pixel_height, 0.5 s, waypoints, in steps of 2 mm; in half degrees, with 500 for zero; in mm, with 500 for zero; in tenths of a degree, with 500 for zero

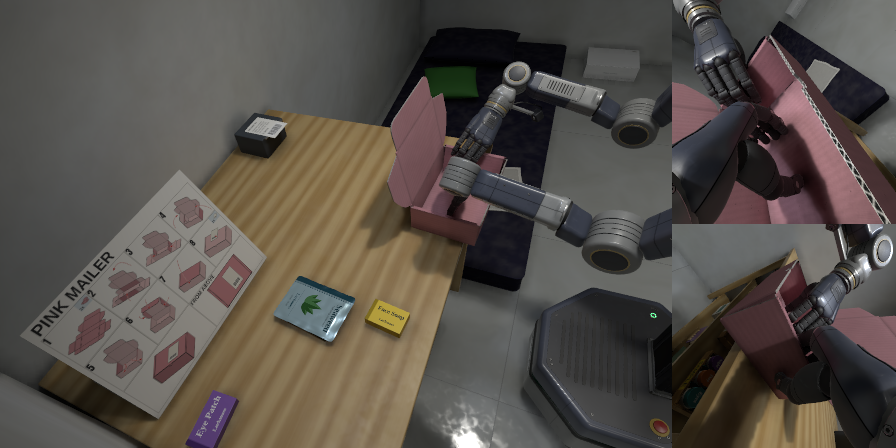R 252 798 874, -51 86 0, -34 -21 -92, 16, tips 16 46 121, 21 78 126, 4 76 125, -13 74 122, -28 76 109. L 200 815 736, -18 98 12, -47 2 -88, 58, tips 15 -11 124, 21 -83 125, 4 -84 125, -13 -85 121, -27 -87 110. Base. Camera 1613, -10 76 65, 99 14 0

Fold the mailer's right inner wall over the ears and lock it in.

R465157409500500500485t504528484i500480496m501489497r501493499l500498500 L454206391498500500501t500500500i500500500m500501500l500500500 B500500500
